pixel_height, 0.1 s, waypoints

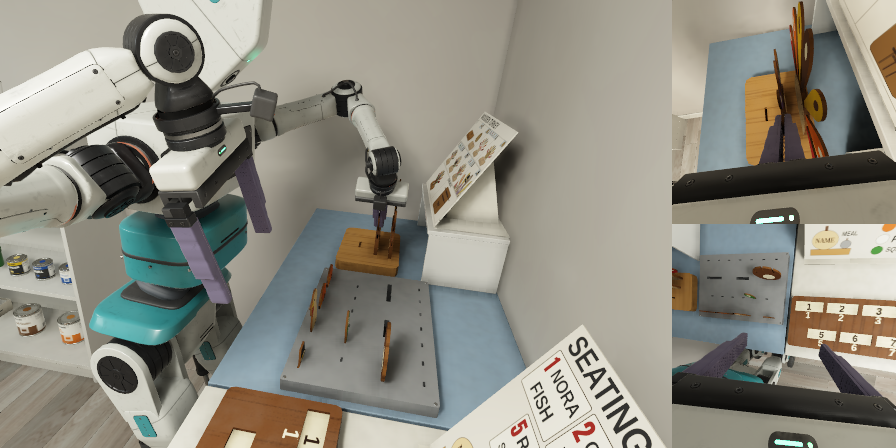R -107 250 468, 22 95 21, -20 25 -95, 128. L 151 419 1038, 10 81 58, 98 0 -18, 4. Base. Camera 531, 3 39 92, 100 -7 0

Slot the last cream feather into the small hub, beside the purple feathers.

R242255280499500501500 L378220112500500500517 B500500500
